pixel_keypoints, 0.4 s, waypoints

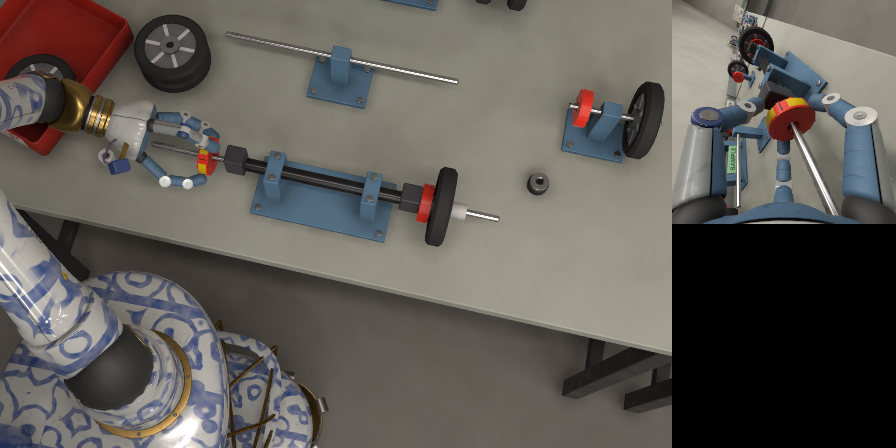R -197 -108 1290, 92 30 25, -32 21 92, 59, tips 0 -34 146, 34 20 147, -34 19 147. Base. Camera 1293, 0 -30 -95

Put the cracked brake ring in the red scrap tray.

R286357513364377502362401499t500508500i499499499m501500500
